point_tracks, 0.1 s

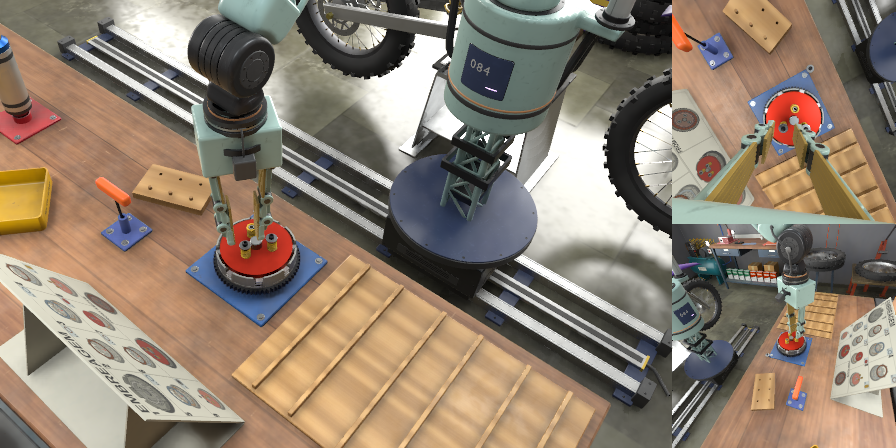R -157 5 1082, -6 66 75, 96 -17 23, 38. Base. Camera 960, 6 -66 -75
0: (239.5, 175.2, 0.992)
1: (226.4, 228.7, 1.075)
2: (259.9, 222.9, 1.088)
base: (0.000, 0.000, 0.000)

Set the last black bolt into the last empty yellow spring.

0: (241.9, 158.0, 1.002)
1: (227.7, 211.2, 1.087)
2: (262.9, 207.9, 1.097)
